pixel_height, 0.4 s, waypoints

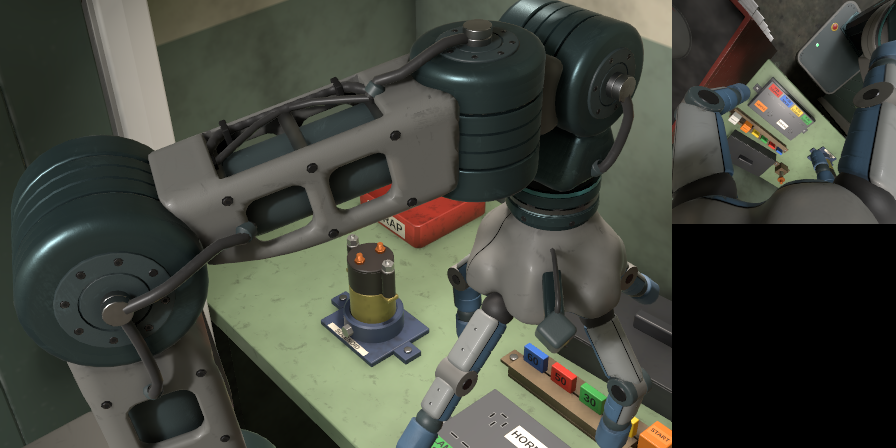R 117 519 503, 0 100 0, -60 0 80, 123, tips 0 -70 157, 124 0 138, 0 72 158, -124 0 138. Camera 767, -4 59 81, 100 7 0

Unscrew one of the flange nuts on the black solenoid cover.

R536376248500500500464t500520500i500500499m500481500r500500499
